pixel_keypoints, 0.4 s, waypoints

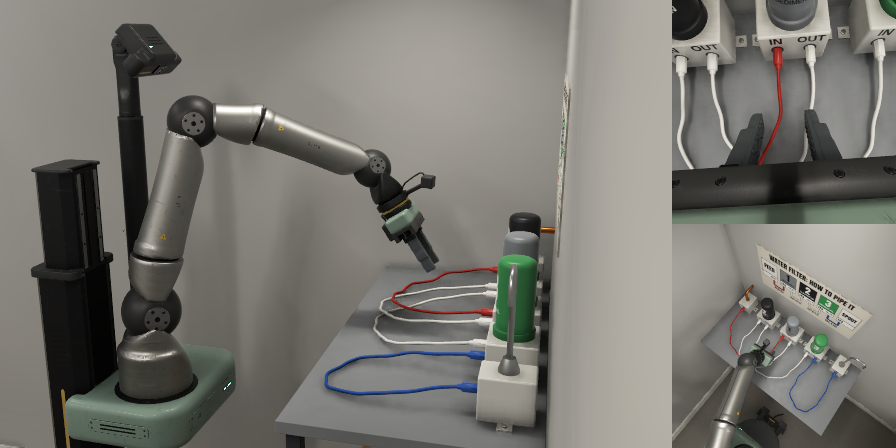R 191 77 1534, 53 84 7, -26 24 -94, 41. Base. Camera 593, 0 -97 -25

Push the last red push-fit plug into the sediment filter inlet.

R542465502575533502570546502 B500500500
